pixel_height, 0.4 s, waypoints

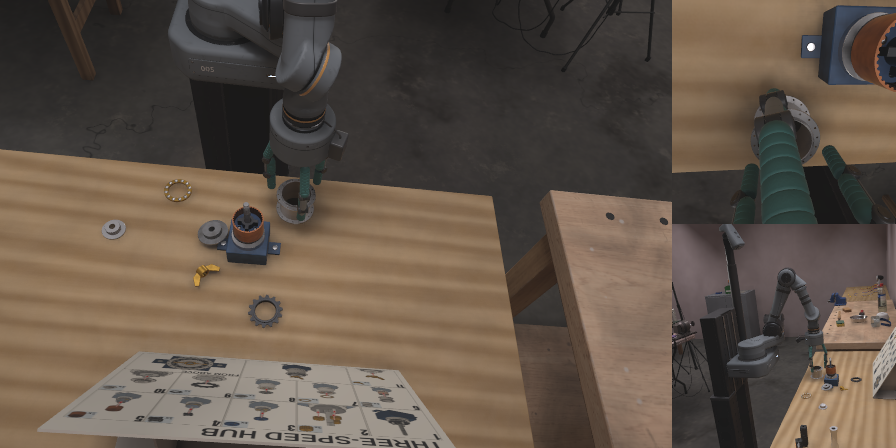R 14 734 508, 0 100 1, -75 0 -66, 84. Base. Camera 795, 10 85 52, 99 -12 0

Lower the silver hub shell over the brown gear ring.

R296194049500500500500 B500500500
